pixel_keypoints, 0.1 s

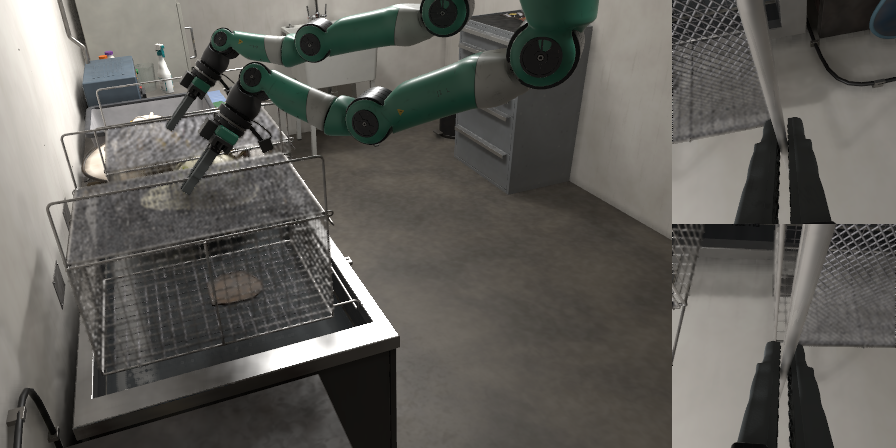R -411 -247 1449, -60 79 14, 32 39 -86, 6. L -287 -73 1128, -58 81 11, 32 35 -88, 6. Base. Camera 1686, -6 -87 -49

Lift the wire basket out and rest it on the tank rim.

R361289498334347496335350501 L385363500352440502351436497 B500500500
